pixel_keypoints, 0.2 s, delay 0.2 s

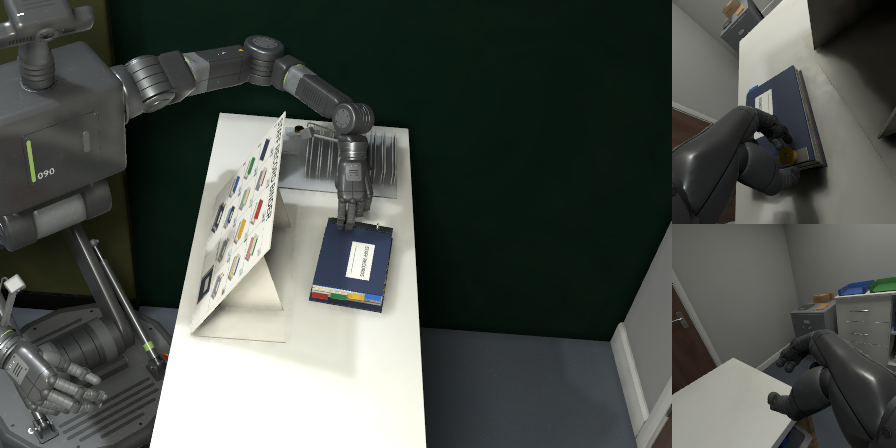R -388 264 1408, 79 37 48, 32 43 -85, 35, tips 15 22 124, 24 72 125, 7 72 125, -10 40 66, -21 39 60. L 16 -16 1971, -9 73 68, -10 -69 72, 31, tips 15 -24 124, 24 -70 125, 6 -70 125, -10 -41 66, -22 -39 60. Base. Camera 1383, 9 -73 -68

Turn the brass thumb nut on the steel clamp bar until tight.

R187712500258730499260758501t500500500i500500500m500500500r500500499l500500500 L511426500500477499513500500t500500500m500500500r500500499l500500500 B500500500
